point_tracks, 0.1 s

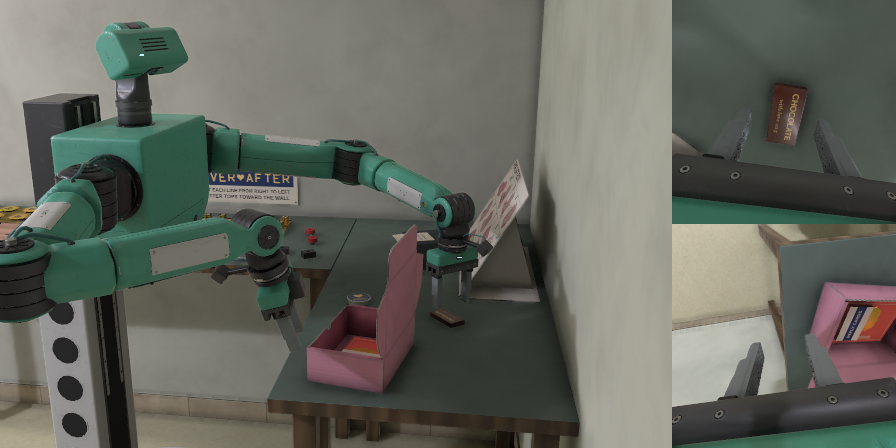R -72 193 1331, 29 86 42, 4 -45 89, 44. L 260 170 1719, 2 96 28, -87 15 -46, 66. Base. Camera 714, -1 -96 -29
0: (271.8, 276.6, 1.281)
1: (292.3, 344.6, 1.303)
2: (295.6, 323.4, 1.360)
10: (451.8, 247.7, 1.685)
11: (435.1, 302.2, 1.699)
12: (465.6, 294.7, 1.738)
base: (0.000, 0.000, 0.000)

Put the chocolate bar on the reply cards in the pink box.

0: (271.8, 276.6, 1.281)
1: (292.3, 344.7, 1.303)
2: (295.5, 323.5, 1.360)
10: (449.0, 251.0, 1.692)
11: (433.3, 305.3, 1.705)
12: (462.4, 298.0, 1.744)
